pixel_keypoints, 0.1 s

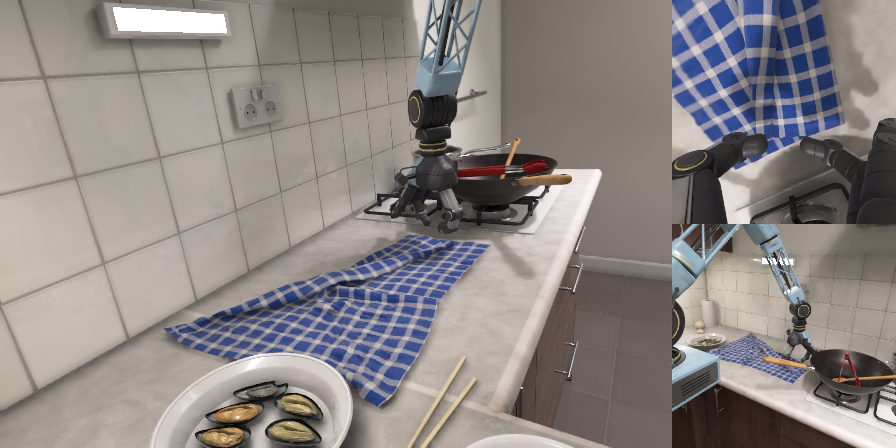R 234 8 1004, 10 93 35, -42 -28 86, 38, tips 0 -32 158, 30 121 160, 0 30 160, -30 124 157. Camera 390, -12 -94 -31

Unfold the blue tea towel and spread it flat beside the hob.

R595432502602510505589501499t500500500i500504496m500500500r500500500
